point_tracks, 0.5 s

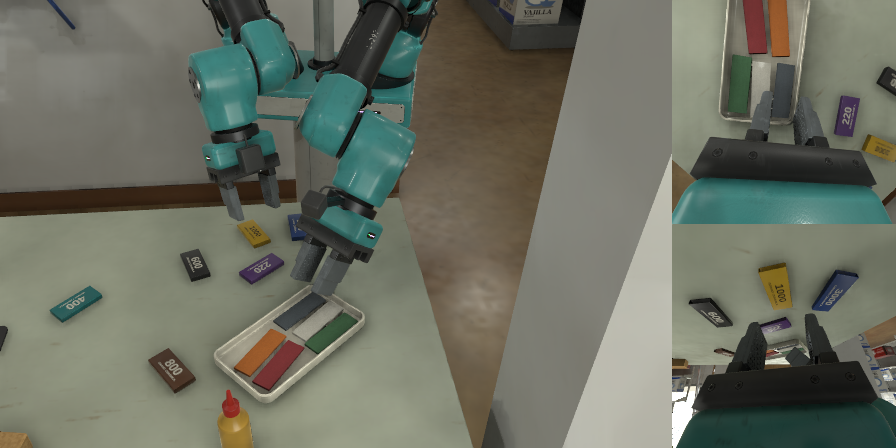R -124 -29 898, 20 93 32, 84 -33 42, 49. L -29 72 793, -45 89 8, -72 -41 56, 29. Camera 1421, -1 -81 -59
0: (232.2, 125.4, 0.860)
1: (231.4, 211.0, 0.883)
2: (273.0, 196.6, 0.912)
10: (354.0, 196.4, 0.783)
11: (300.6, 269.1, 0.806)
12: (326.4, 286.2, 0.779)

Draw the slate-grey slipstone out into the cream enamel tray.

0: (228.3, 89.0, 0.866)
1: (225.8, 175.6, 0.889)
2: (270.8, 160.7, 0.923)
10: (361.3, 150.1, 0.773)
11: (300.1, 220.1, 0.807)
12: (340.7, 245.5, 0.764)
